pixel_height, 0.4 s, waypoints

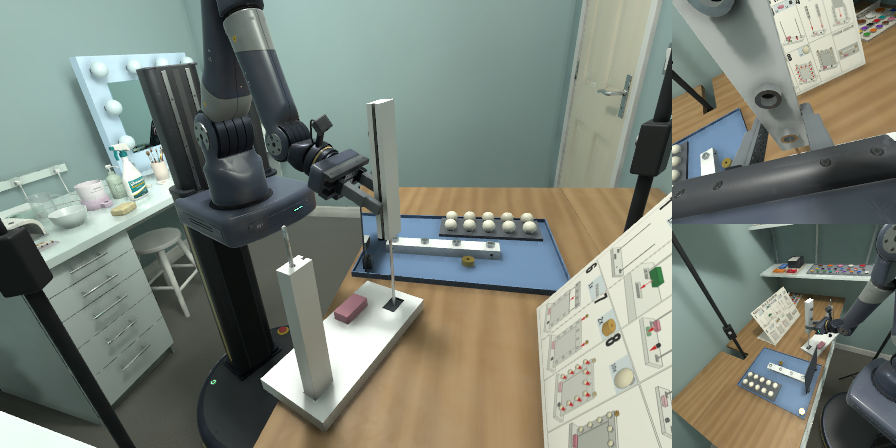R 52 220 538, 71 42 -56, -62 0 -78, 40. Base. Camera 454, -5 43 90, 99 12 0

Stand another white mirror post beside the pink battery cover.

R386251135500500500460 B500500500
